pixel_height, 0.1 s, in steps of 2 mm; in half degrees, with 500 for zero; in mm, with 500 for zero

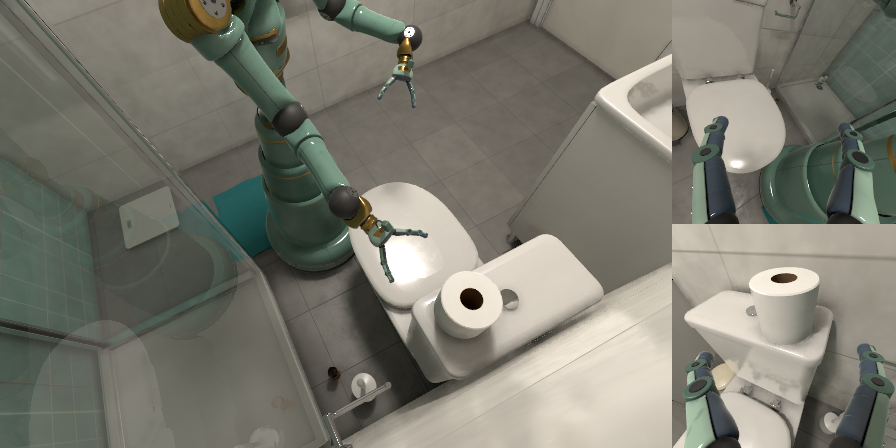R 75 654 262, 73 35 -59, -63 0 -77, 83, tips 0 -60 90, 0 60 91. L 92 697 749, -26 48 -84, -95 -29 12, 83, tips 0 50 96, 0 -49 97. Camera 1544, -10 88 47, 99 11 0

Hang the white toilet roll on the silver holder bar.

R409257446i500499500 L396103418500500500500
